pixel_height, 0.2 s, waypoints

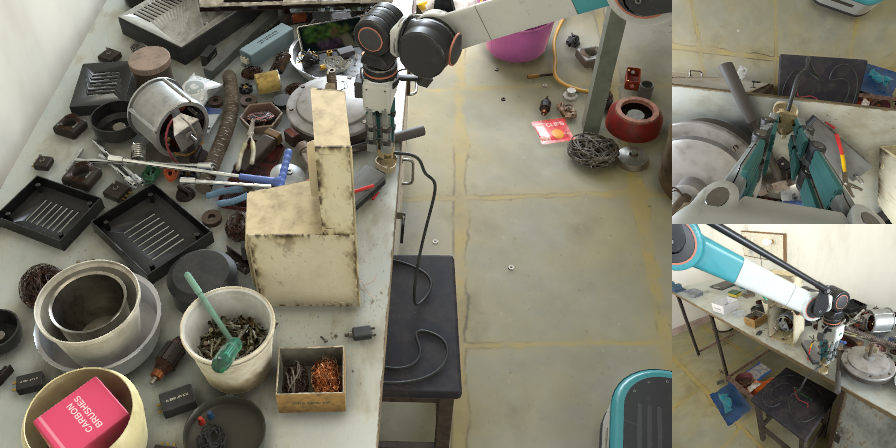R 35 1039 1200, 0 100 0, -23 0 -97, 22. Camera 1114, -4 73 68, 100 5 0

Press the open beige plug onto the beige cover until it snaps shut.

R380141063500500500478
